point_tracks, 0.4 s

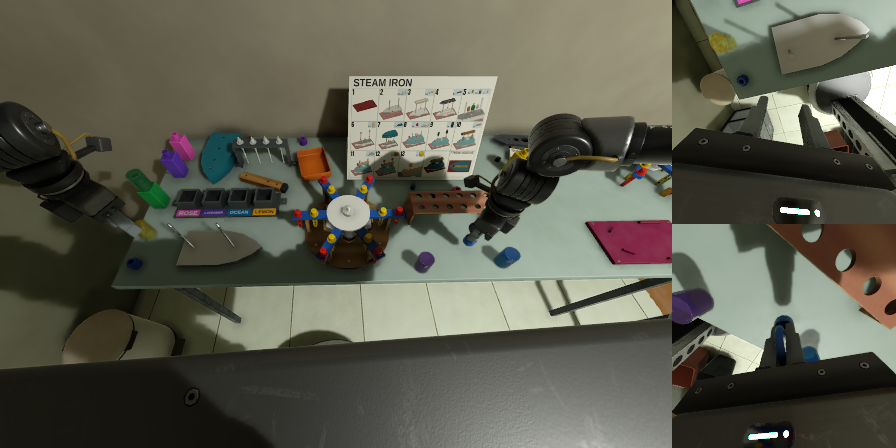R 360 31 641, 0 54 84, 67 -62 40, 7. L -423 2 489, 0 54 84, 91 36 -22, 44. Base. Camera 1446, 0 -54 -84
0: (498.8, 207.6, 0.540)
1: (470.5, 238.1, 0.635)
2: (475.2, 231.4, 0.646)
10: (67.1, 183.7, 0.387)
11: (134.0, 230.0, 0.482)
12: (111.2, 218.4, 0.496)
base: (0.000, 0.000, 0.000)

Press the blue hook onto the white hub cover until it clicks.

0: (466.3, 182.0, 0.497)
1: (442.8, 218.6, 0.594)
2: (445.2, 212.7, 0.603)
10: (66.7, 183.8, 0.388)
11: (133.7, 230.0, 0.482)
12: (110.9, 218.5, 0.496)
